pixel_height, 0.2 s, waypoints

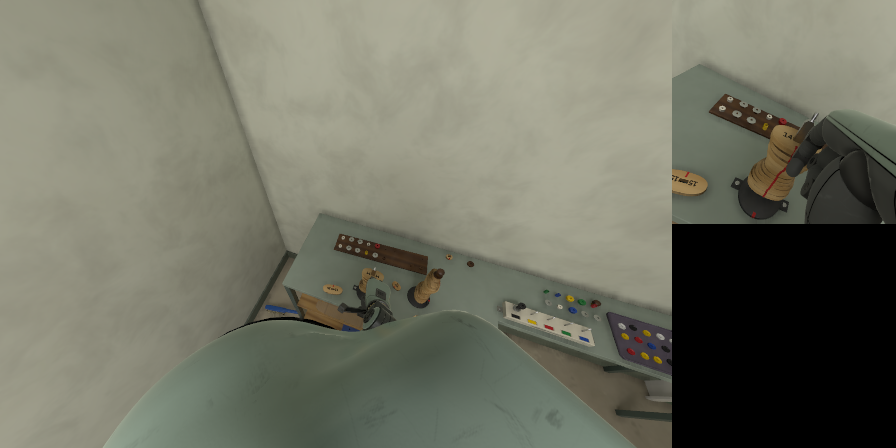R 102 807 261, -18 98 8, 41 0 91, 39, tips 20 16 138, 20 96 140, 8 53 89, -13 48 80. Base. Head -40 54. Camera 1020, 0 81 59, 100 0 0

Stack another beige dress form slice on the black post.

R363298213500500500501t500500500i500501500m500500500r500500500 B500500553
